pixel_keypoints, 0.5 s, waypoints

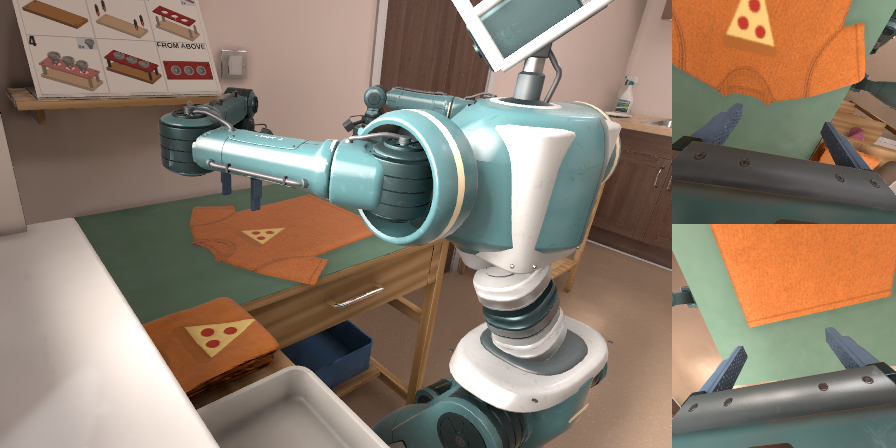R 93 -160 1286, -9 91 41, -69 -35 63, 110. L -218 -61 995, -8 92 38, 68 33 -65, 110. Base. Camera 516, 7 -92 -39

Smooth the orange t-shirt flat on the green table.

R536358500549427498517411499 L404381500
